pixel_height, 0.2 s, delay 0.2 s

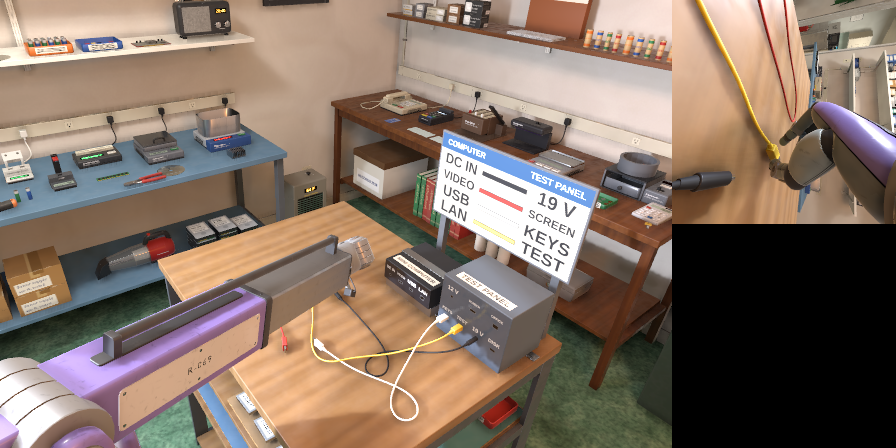R -49 800 1086, -1 74 67, -100 0 -1, 9, tips 15 28 121, 15 67 123, 6 36 87, -9 31 79, -18 32 70. Base. Camera 825, 1 50 86, 100 -2 0

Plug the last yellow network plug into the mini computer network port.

R311278013500500500501t500501500i500500500m500500499r500500499l500500500 B500500500
